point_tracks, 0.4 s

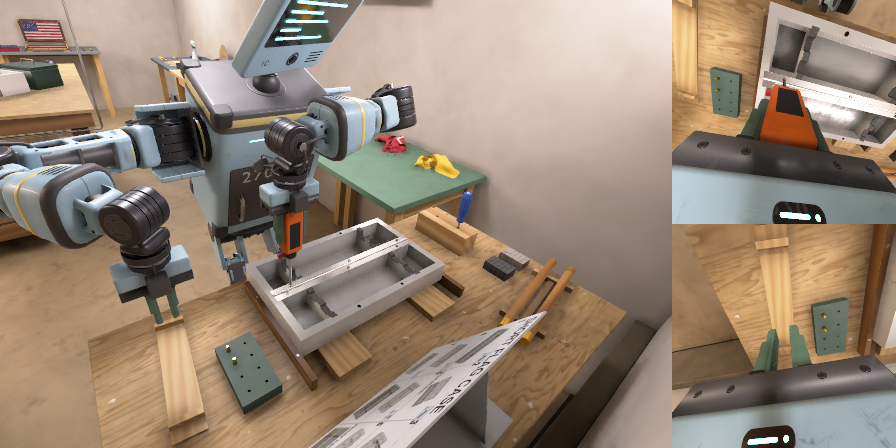R -310 162 609, -6 84 54, 80 -28 52, 17. L -98 21 720, -6 84 54, 79 -29 54, 42. Base. Camera 643, 6 -84 -54
0: (149.2, 260.3, 0.545)
1: (154.2, 316.0, 0.599)
2: (175.9, 307.5, 0.619)
10: (288.8, 182.6, 0.656)
11: (301.7, 228.7, 0.737)
12: (276.9, 237.3, 0.703)
base: (0.000, 0.000, 0.000)

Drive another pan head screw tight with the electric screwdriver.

0: (149.2, 260.7, 0.544)
1: (154.2, 316.4, 0.599)
2: (175.8, 307.9, 0.618)
10: (288.2, 181.6, 0.654)
11: (299.5, 228.3, 0.733)
12: (279.0, 236.1, 0.705)
